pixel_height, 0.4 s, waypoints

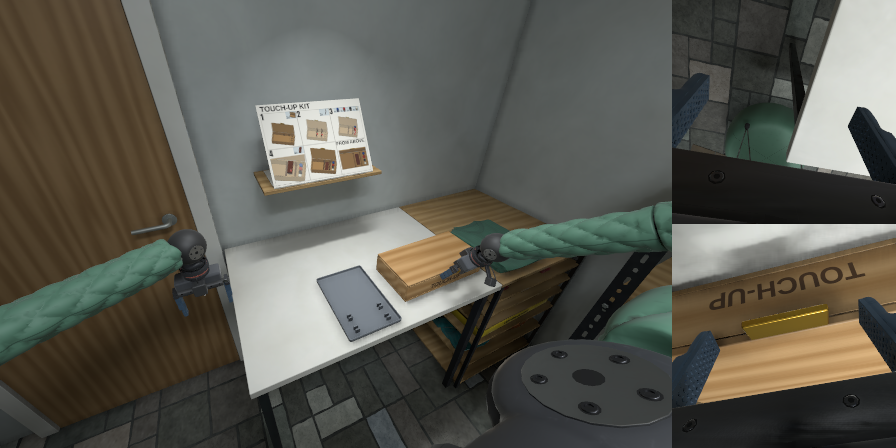R 440 683 745, -22 87 45, -90 0 -43, 110. L -370 619 537, 0 100 0, 91 0 42, 110. Base. Head -35 32. Camera 781, 0 54 84, 100 0 0

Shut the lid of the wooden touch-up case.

R462262157487500493500 L207303162 E501500
